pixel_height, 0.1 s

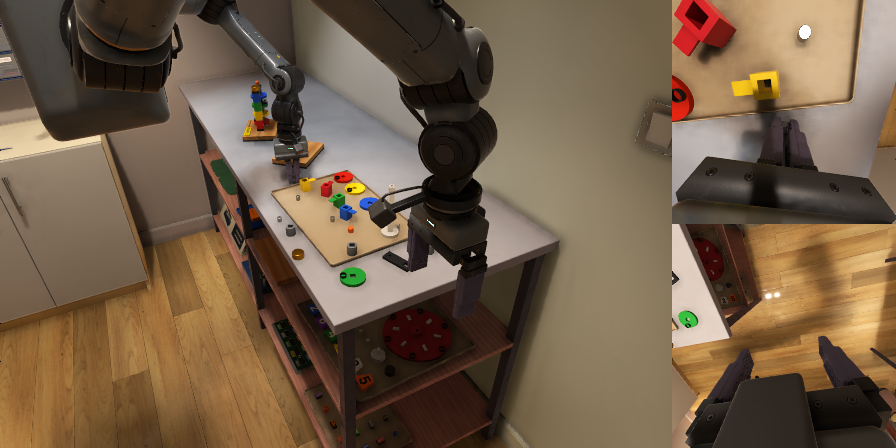R 128 427 474, 0 100 0, 43 0 -90, 94. L -146 667 1221, 1 100 0, -98 1 -17, 10. Base. Camera 686, -2 57 82, 100 3 0

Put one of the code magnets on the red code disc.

L295172035500498500490 B500500500
